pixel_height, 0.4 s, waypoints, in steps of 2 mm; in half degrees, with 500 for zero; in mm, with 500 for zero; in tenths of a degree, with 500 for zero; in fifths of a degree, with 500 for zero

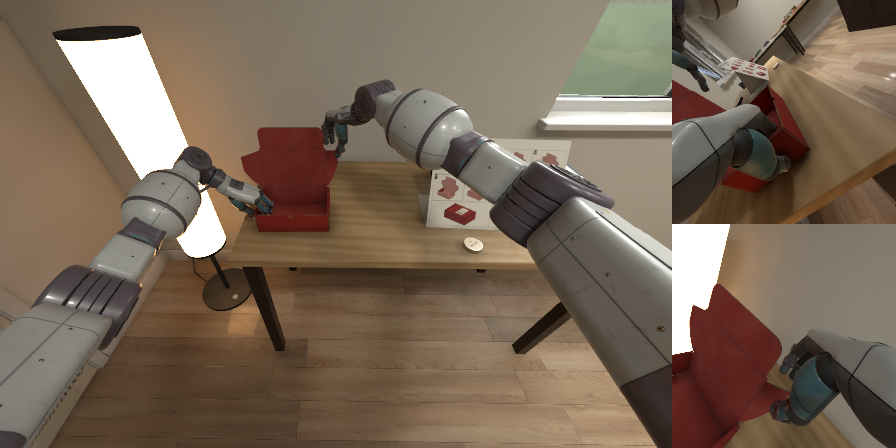R -9 404 820, -17 97 17, -45 -24 86, 49, tips 21 23 153, 30 93 155, 6 93 155. L -275 596 679, 11 98 18, -99 11 3, 4, tips 22 -58 151, 29 -83 154, 6 -83 154. Base. Head 0 43. Camera 1411, 0 68 73, 100 0 0

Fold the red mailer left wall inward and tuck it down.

R330154485500499500501t500500500i500500500m500500500 L256215408500500500496t502489496i500511497m500508497 B500500500 E500500
